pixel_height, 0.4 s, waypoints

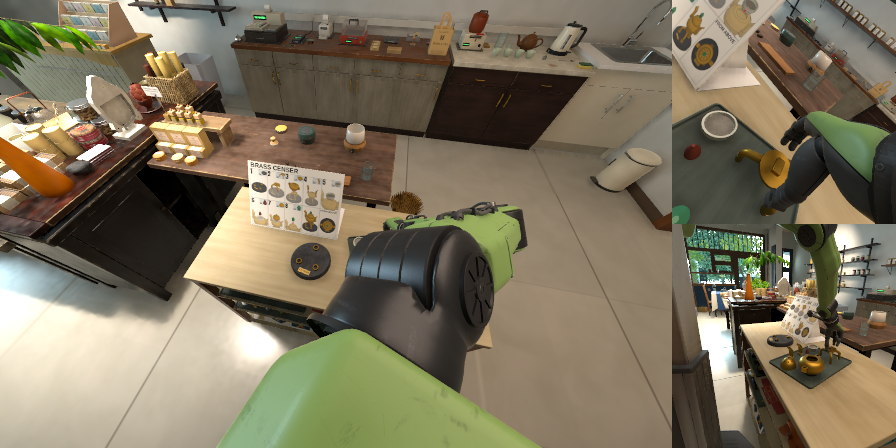R 228 794 509, 4 100 -1, -19 2 98, 72, tips 15 3 125, 24 90 125, 6 90 125, -10 40 66. Base. Head -58 54. Camera 873, 0 81 59, 100 0 0

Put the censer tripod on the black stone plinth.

R389238065501500500499t500500500i500500500m500500500r500500500 E501500
